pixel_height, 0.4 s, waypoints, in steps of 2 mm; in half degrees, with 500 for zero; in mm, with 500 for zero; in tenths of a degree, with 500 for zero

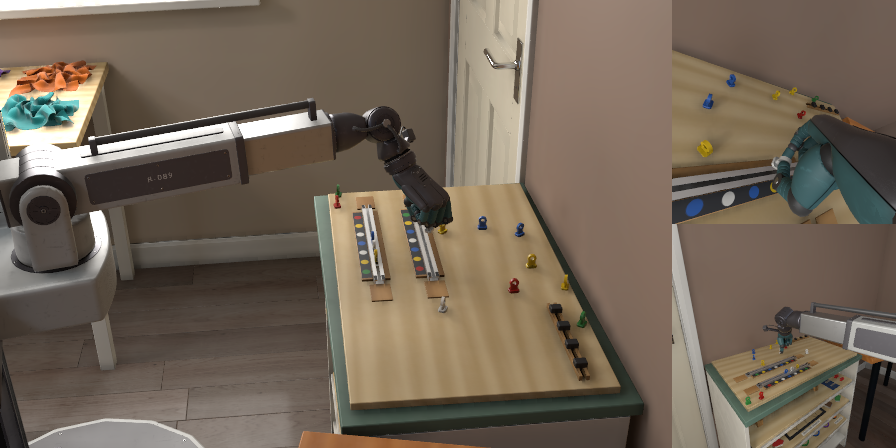R 151 932 1593, -5 100 4, 82 6 -57, 0, tips 18 41 104, 20 54 103, 7 32 73, -8 28 66, -17 31 57. Base. Camera 1793, -2 50 87, 100 3 0

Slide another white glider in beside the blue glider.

R399206430501472501500t505527473i507475473m500501498r500500497l501499502
